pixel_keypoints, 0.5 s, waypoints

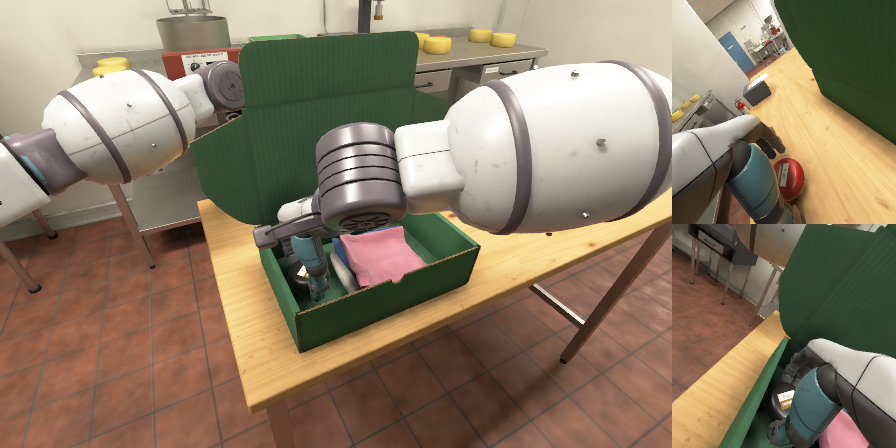R -47 76 525, 0 79 61, -43 -55 71, 63, tips 21 15 153, 30 99 154, 6 98 154. L -90 -82 735, 0 79 61, -90 27 -35, 95, tips 21 0 153, 30 -115 154, 6 -115 154. Base. Head 0 37. Camera 414, 0 -80 -60

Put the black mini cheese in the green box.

R466486515478597524463555503t501509500i500495500m500495499 L456375509437458510482442507t500499500i500501500m500501500 B500500500
